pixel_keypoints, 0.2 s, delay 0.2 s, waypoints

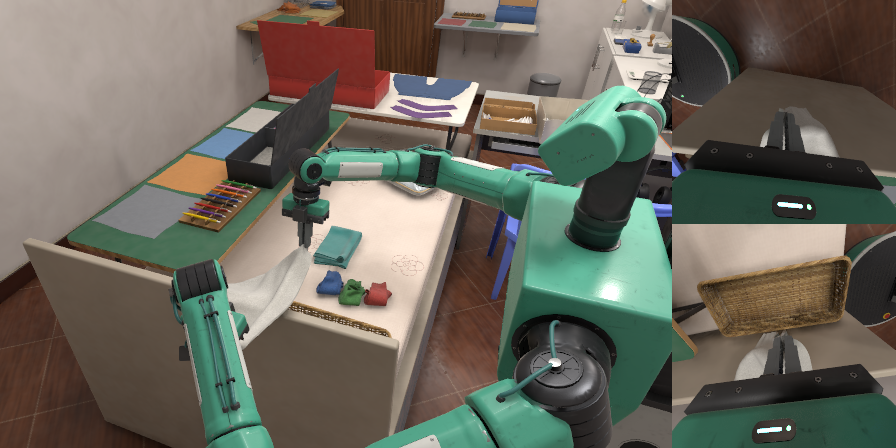R -81 47 1236, -5 89 45, 93 21 -30, 4. L -216 253 931, 4 74 68, -93 -21 29, 4. Base. Camera 1150, 0 -82 -57

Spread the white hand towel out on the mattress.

R469447486462510488473514486 L373619480383675482392678484 B500500500
